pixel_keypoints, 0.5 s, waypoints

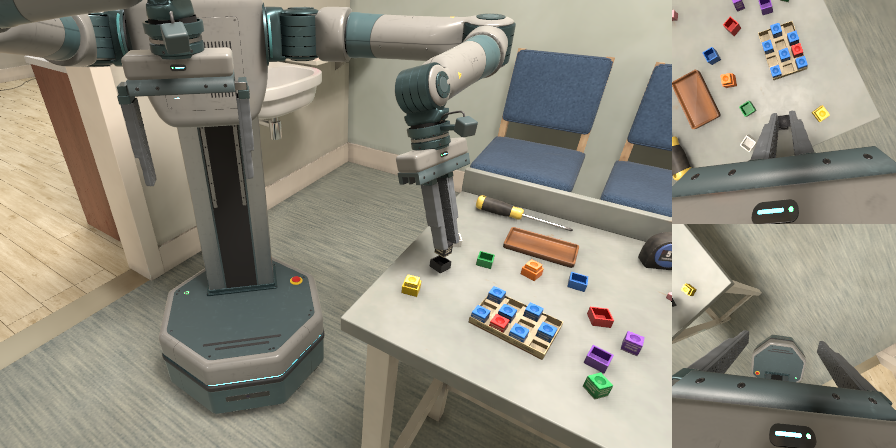R -198 -76 629, 0 85 53, -98 9 -15, 128. L 194 27 759, 22 94 27, -78 34 -53, 21. Camera 498, 0 -85 -53

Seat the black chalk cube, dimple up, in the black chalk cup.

R349297500415416500311427500 L598428522601529522614520516
